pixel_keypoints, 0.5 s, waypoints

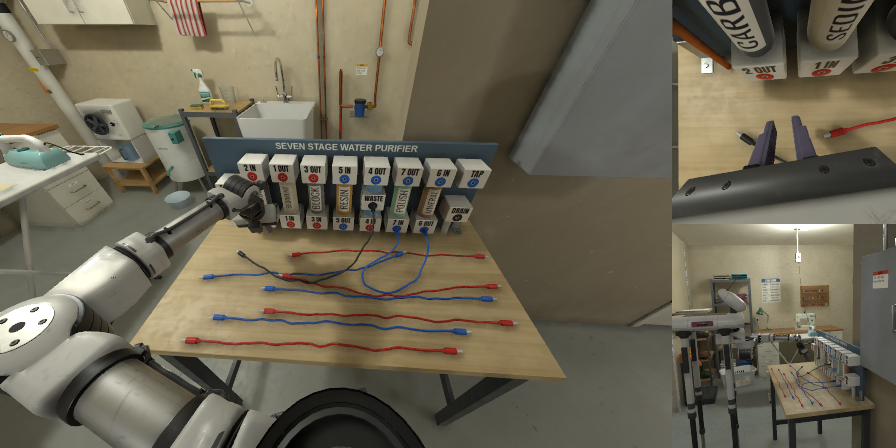R -234 17 732, -5 41 91, 99 -7 8, 23. Base. Camera 590, 0 -76 -65

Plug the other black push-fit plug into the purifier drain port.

R406488480405518469419512486 B500500500
